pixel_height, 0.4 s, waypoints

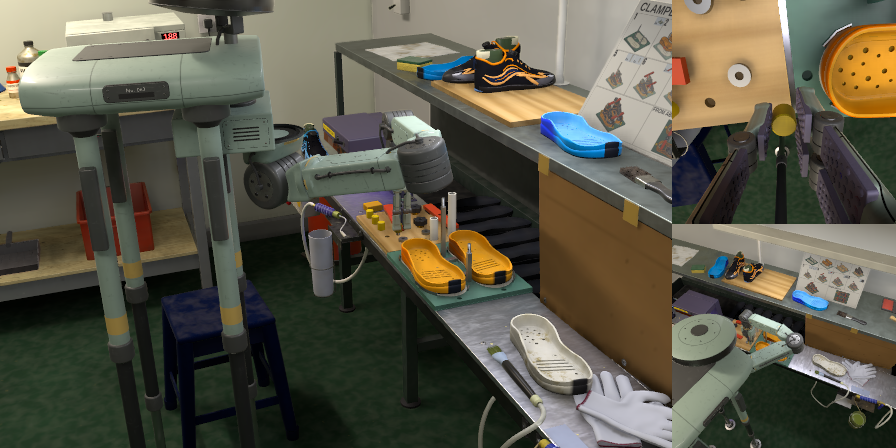R 122 768 1850, 0 100 1, 15 1 -99, 19. Base. Camera 859, -2 38 92, 100 5 0

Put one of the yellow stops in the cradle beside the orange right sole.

R421227129499545500494 B500500500
